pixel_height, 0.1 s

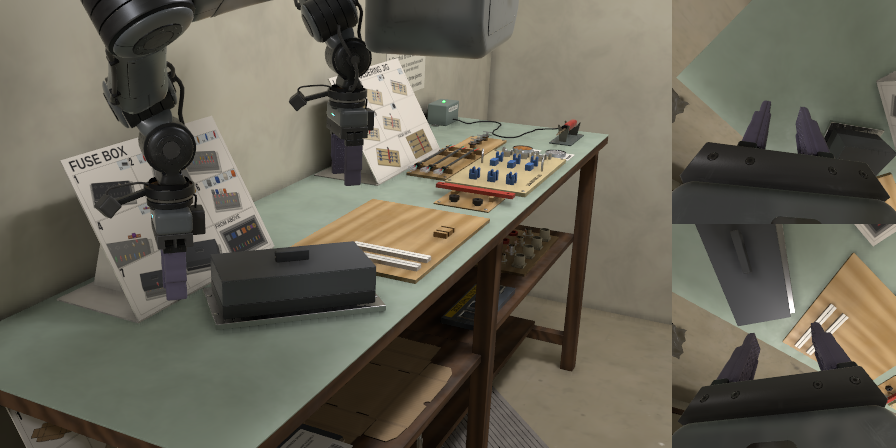R 22 429 1528, -1 100 0, -28 0 96, 70. L -227 497 1167, 0 100 0, -28 0 96, 36. Base. Camera 649, 0 33 95, 100 -1 0

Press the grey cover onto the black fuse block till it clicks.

done
